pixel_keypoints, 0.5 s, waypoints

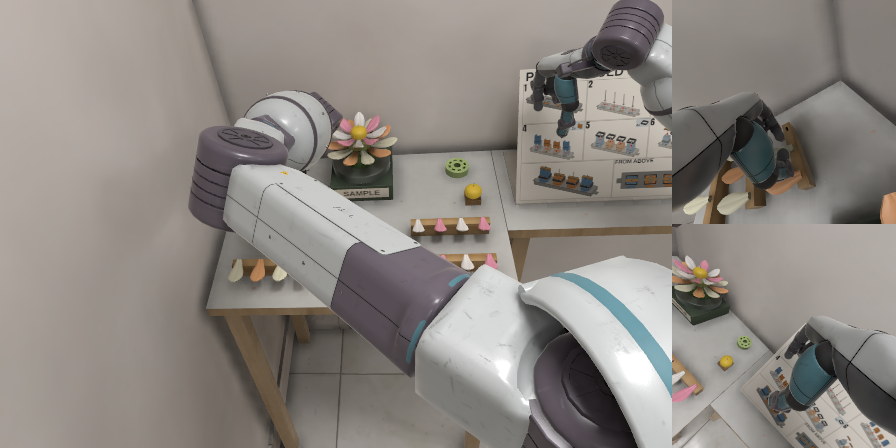R 429 -218 1081, 11 68 72, -25 -68 69, 46, tips 22 12 153, 22 103 155, 8 54 93. L -129 -77 1297, 11 66 74, 99 -7 -9, 5, tips 24 -40 133, 27 -77 136, 8 -54 93. Base. Camera 928, -11 -68 -72

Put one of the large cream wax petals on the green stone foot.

R723256500720348502704324498t500500500i500500500m500500500 L435397503449452504442452504t500501500i500500500m500500500 B500500500
